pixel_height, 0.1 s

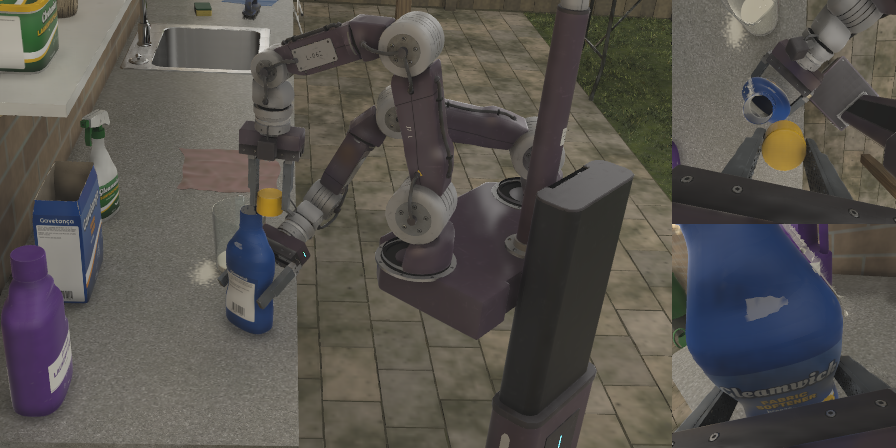R -123 1007 1531, -58 47 -67, -76 0 65, 99. L -75 791 1511, 0 100 0, 98 0 -19, 49. Camera 1095, 3 48 87, 100 -6 0

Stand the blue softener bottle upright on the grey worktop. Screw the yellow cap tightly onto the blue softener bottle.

R243289087500500500491 L269199304501445500490
